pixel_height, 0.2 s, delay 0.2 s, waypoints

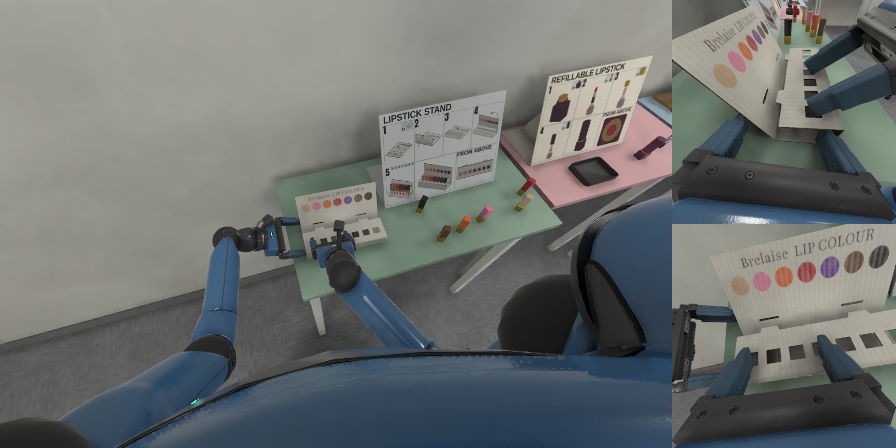R -19 743 393, -18 64 75, 97 0 23, 89. L -101 771 417, 86 43 28, 24 15 -96, 94. Base. Camera 797, 0 86 52, 100 0 0

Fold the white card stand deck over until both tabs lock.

R329238056499500499501 L303239019502500503494 B500500500
